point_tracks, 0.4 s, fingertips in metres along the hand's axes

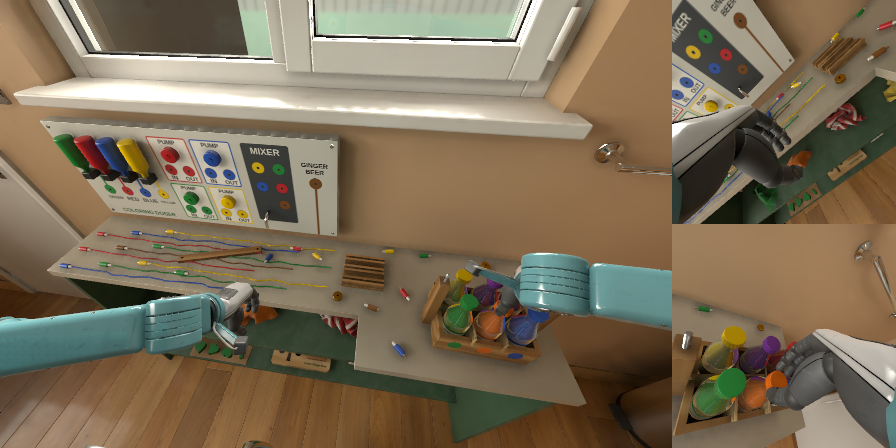R 341 161 512, 0 72 69, 75 -46 48, 28, tips 15 25 124, 21 68 126, 4 69 125. L -196 209 562, 0 73 68, -14 68 -72, 35, tips 15 -22 124, 21 -72 126, 4 -72 126. Base. Camera 640, 0 -72 -69
0: (536.6, 266.7, 0.430)
1: (499.0, 310.3, 0.501)
2: (509.2, 295.6, 0.524)
3 thumb: (0.015, 0.025, 0.124)
4 index: (0.021, 0.068, 0.126)
5 middle: (0.004, 0.069, 0.125)
10: (231.2, 287.6, 0.480)
11: (241.4, 330.1, 0.542)
12: (251.1, 306.4, 0.582)
13 thumb: (0.015, -0.022, 0.124)
14 index: (0.021, -0.072, 0.126)
15 middle: (0.004, -0.072, 0.126)
base: (0.000, 0.000, 0.000)

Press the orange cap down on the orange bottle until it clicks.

0: (556.6, 246.6, 0.400)
1: (512.9, 296.8, 0.470)
2: (524.2, 280.3, 0.496)
3 thumb: (0.015, 0.021, 0.124)
4 index: (0.021, 0.072, 0.125)
5 middle: (0.004, 0.073, 0.125)
15 middle: (0.004, -0.073, 0.126)
